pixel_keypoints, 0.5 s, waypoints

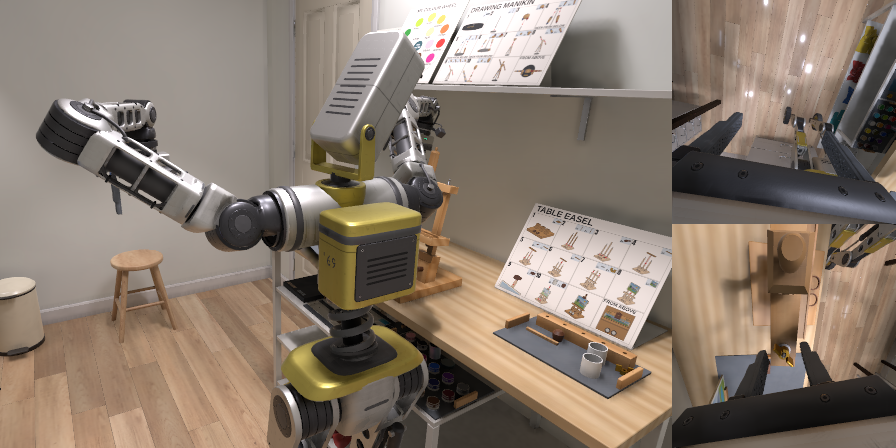R 252 -180 1522, -20 96 17, -64 0 -77, 44. L -441 -43 1070, -3 96 29, 85 -13 51, 110. Base. Camera 612, 3 -96 -29

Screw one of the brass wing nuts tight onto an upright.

R583364500576418489572417512 L307395500 B500500500
